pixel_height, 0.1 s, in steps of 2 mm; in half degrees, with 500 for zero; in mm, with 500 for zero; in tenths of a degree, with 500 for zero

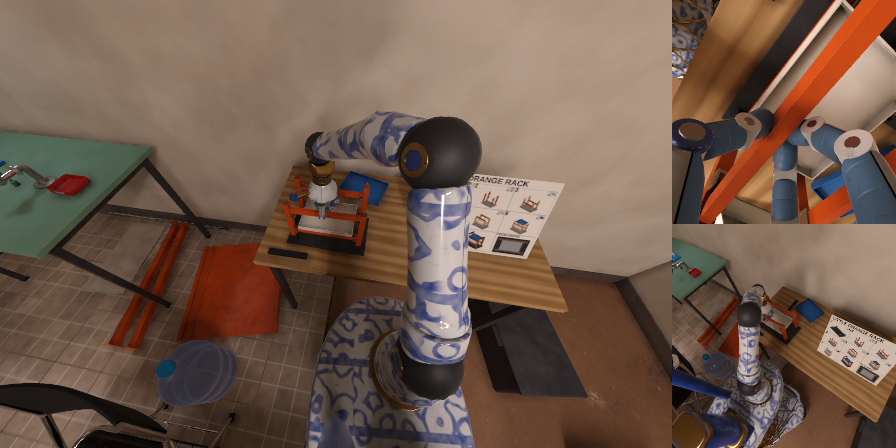R -41 587 473, -1 100 1, 6 0 100, 5, tips 0 -16 145, 2 6 145, -7 5 143. Base. Camera 1555, 0 81 59, 100 0 0

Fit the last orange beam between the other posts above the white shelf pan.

R323211481500505500522t500528482i471480470m527484476
